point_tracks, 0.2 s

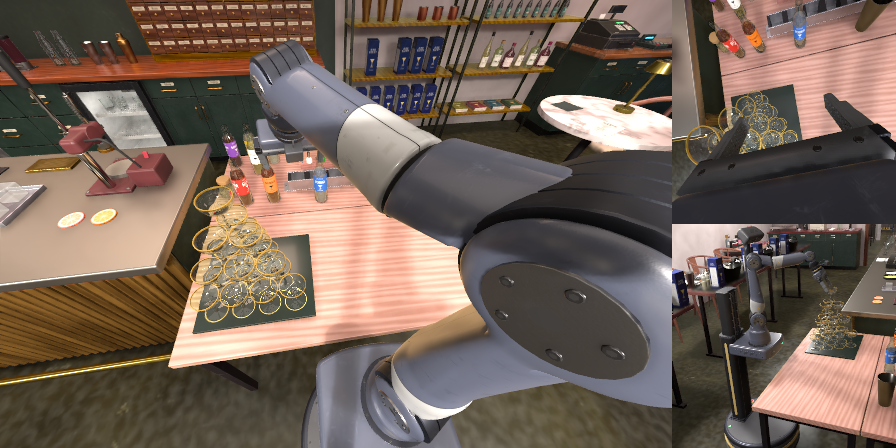R -95 -144 516, -13 19 97, 97 -17 16, 110. Base. Head -7 48. Camera 777, 0 -67 -74
0: (289.0, 126.6, 0.400)
1: (262.9, 162.3, 0.506)
2: (321.0, 155.0, 0.527)
base: (0.000, 0.000, 0.000)
head: (-0.123, 0.837)

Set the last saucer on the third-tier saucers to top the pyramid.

done
